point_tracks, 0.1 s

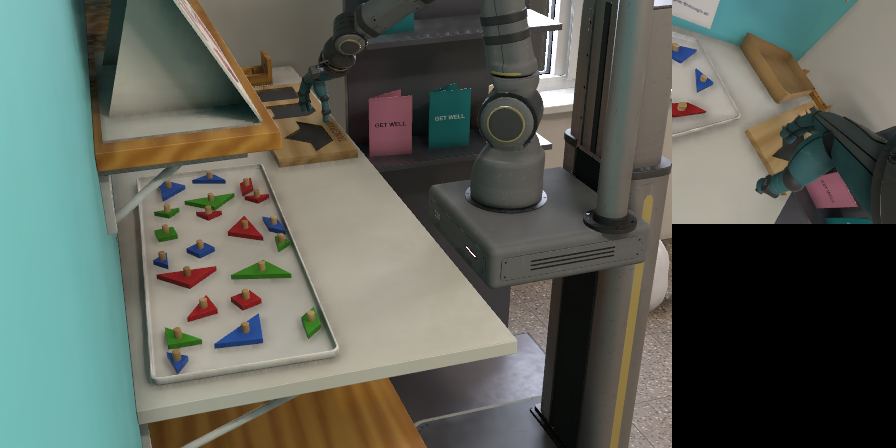R -42 -231 1811, 0 88 48, -55 -40 74, 62, tips 13 2 104, 20 76 105, 5 76 105. Base. Camera 736, -3 -90 -44
0: (313.8, 54.4, 1.753)
1: (325.4, 117.0, 1.780)
2: (304.3, 105.0, 1.841)
3: (0.013, 0.002, 0.104)
4: (0.020, 0.076, 0.105)
5: (0.005, 0.076, 0.105)
base: (0.000, 0.000, 0.000)

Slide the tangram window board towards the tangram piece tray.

0: (314.3, 63.9, 1.801)
1: (320.9, 125.4, 1.828)
2: (309.4, 110.6, 1.895)
